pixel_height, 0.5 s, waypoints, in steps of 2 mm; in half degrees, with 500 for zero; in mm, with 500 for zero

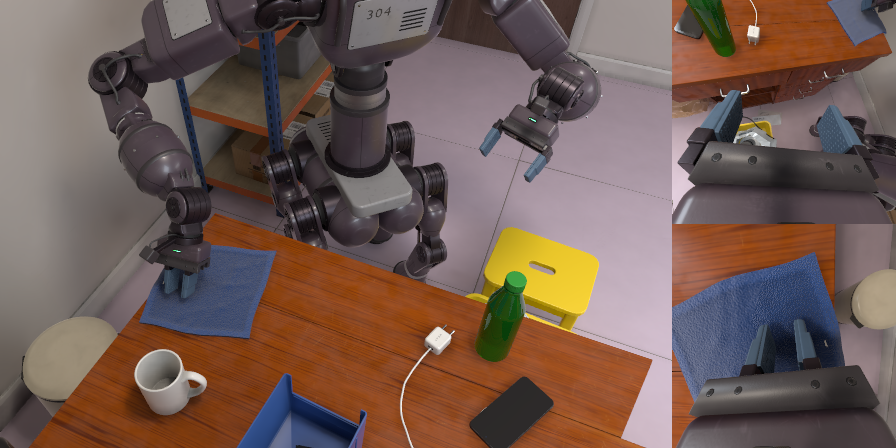R -315 977 727, -17 84 -52, -95 0 31, 26. L 341 780 892, -59 58 -56, -71 -3 71, 94. Camera 1760, 0 73 68, 100 0 0

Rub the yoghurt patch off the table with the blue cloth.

R184287390500500500500 L506160490500500500500
